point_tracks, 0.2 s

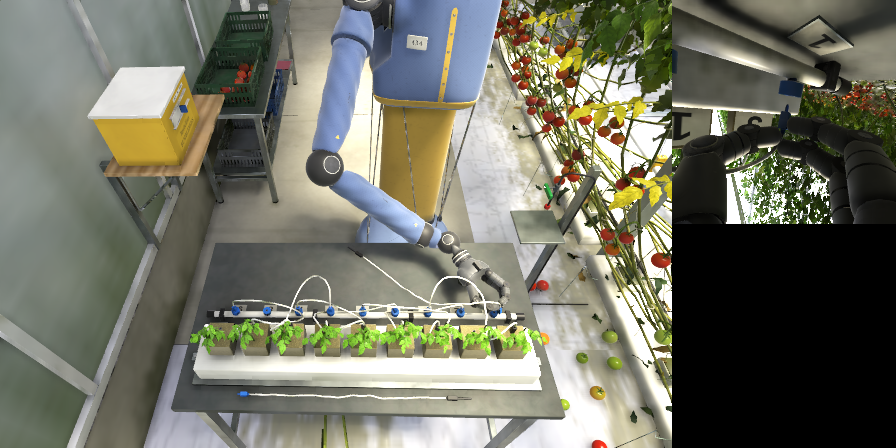R 512 259 1299, 49 74 -45, 86 -33 39, 0, tips 0 -15 159, 15 13 160, -15 3 159. Base. Camera 2056, -4 -64 -77
0: (474.8, 275.3, 1.353)
1: (497.4, 307.6, 1.295)
2: (502.0, 304.9, 1.303)
3: (0.000, -0.015, 0.159)
4: (0.015, 0.013, 0.160)
5: (-0.015, 0.003, 0.159)
base: (0.000, 0.000, 0.000)

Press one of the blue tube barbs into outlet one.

0: (473.7, 274.7, 1.358)
1: (496.2, 306.7, 1.299)
2: (500.8, 304.1, 1.307)
3: (0.000, -0.008, 0.155)
4: (0.015, 0.007, 0.158)
5: (-0.015, -0.001, 0.157)
